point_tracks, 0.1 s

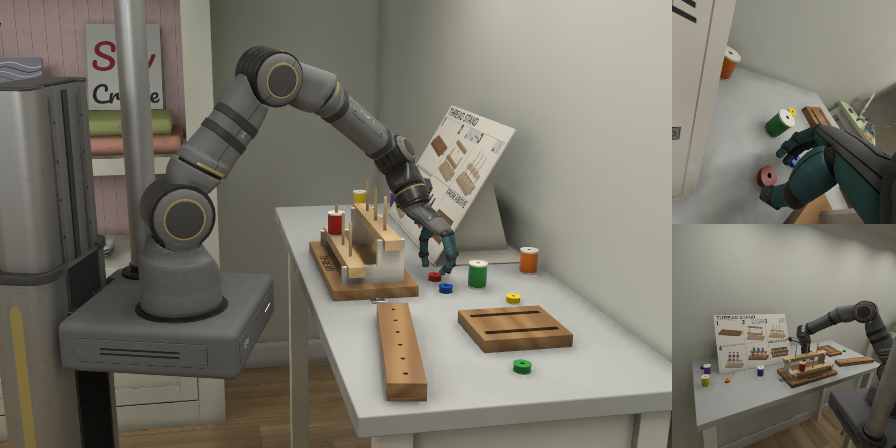R 183 75 1404, 0 97 26, 61 21 -76, 37, tips 13 14 105, 20 64 105, 5 64 105. Base. Camera 465, 0 -97 -26
0: (437.3, 200.1, 1.373)
1: (423.8, 260.0, 1.426)
2: (446.2, 267.8, 1.382)
3: (0.013, 0.014, 0.105)
4: (0.020, 0.064, 0.105)
5: (0.005, 0.064, 0.105)
base: (0.000, 0.000, 0.000)

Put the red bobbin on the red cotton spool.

0: (436.8, 208.0, 1.377)
1: (424.0, 267.7, 1.429)
2: (444.9, 275.2, 1.388)
3: (0.013, 0.017, 0.105)
4: (0.020, 0.063, 0.105)
5: (0.005, 0.063, 0.105)
